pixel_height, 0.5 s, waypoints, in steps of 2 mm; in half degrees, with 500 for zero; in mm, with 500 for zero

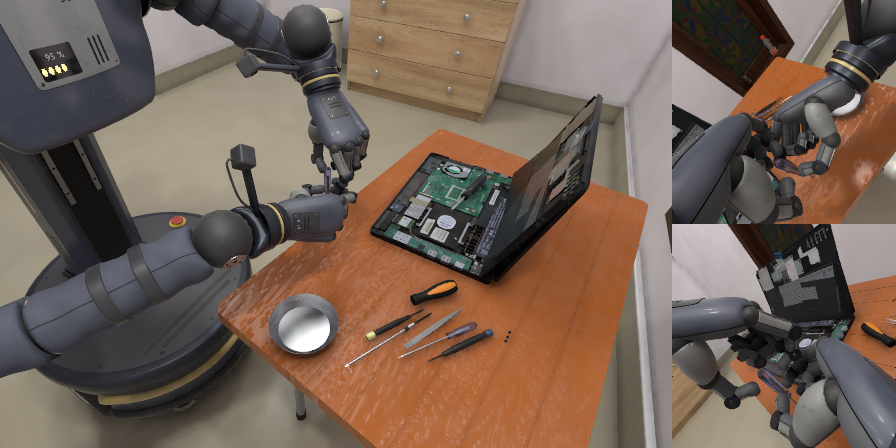R 2 380 500, 15 32 94, 99 0 -16, 1, tips 17 34 107, 19 56 108, 6 44 68, -10 42 61, -22 41 55. L 2 357 495, 0 100 0, -51 0 86, 16, tips 17 -25 106, 17 -69 107, 6 -43 74, -10 -40 66, -21 -39 60. Camera 1003, 2 68 74, 100 -3 0

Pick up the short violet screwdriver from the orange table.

R329188311500500500499t500501499i500497499m500500500r500500500l501499499 L329181320500500500496t500495500i500504501m500500499r500500501l500500500
